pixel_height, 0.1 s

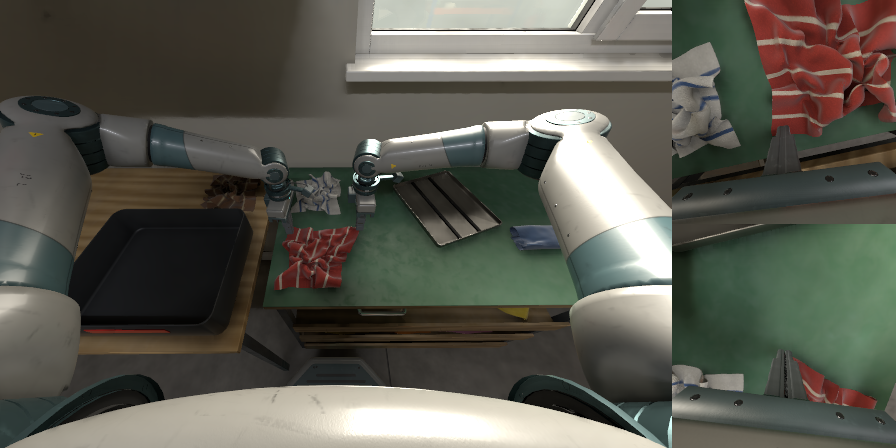R 78 583 445, 0 100 0, 1 0 -100, 2. L -154 602 442, 0 100 -1, -8 -1 -100, 0. Base. Head 0 52. Camera 616, 0 79 61, 100 0 0

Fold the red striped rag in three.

R362225029500500500499 L289229012500500500500 B500500500 E501500
